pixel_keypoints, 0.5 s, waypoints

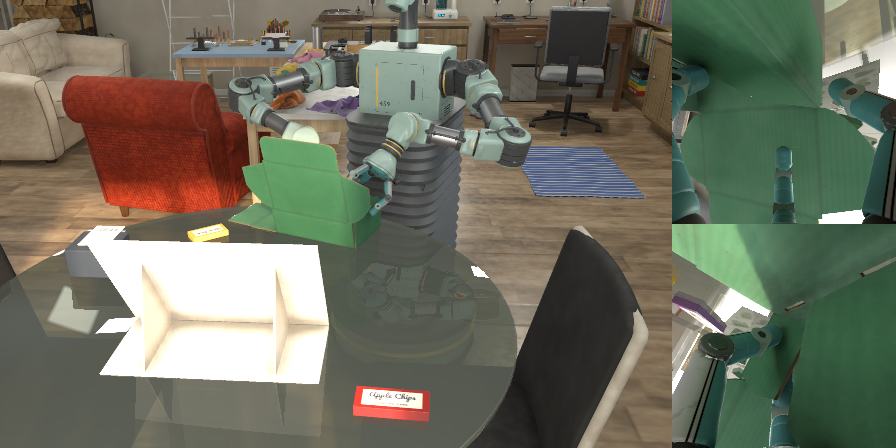R -141 -25 1809, -22 93 -30, 94 13 -31, 1, tips 0 -10 145, 3 5 147, -9 4 147. L 57 -61 1703, -55 83 -7, 82 52 -25, 100, tips 0 50 147, 63 -37 143, -43 -26 147. Base. Camera 762, -2 -91 -41

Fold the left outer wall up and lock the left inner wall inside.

R458432499446489499450490500t500504499i495494497m507497497 L547412500537485505504449501t500501500i496519503m500500500 B500500500
